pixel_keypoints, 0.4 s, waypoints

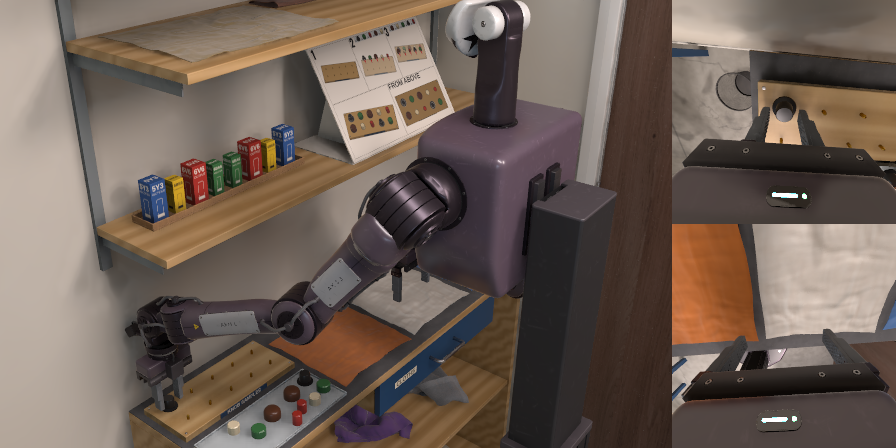R 189 156 1995, 1 89 45, 64 -35 68, 110. L -359 374 1715, 2 89 45, 65 -36 68, 40. Base. Camera 1966, -1 -89 -45

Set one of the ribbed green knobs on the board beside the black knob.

R575529500 L329672490 B500500500
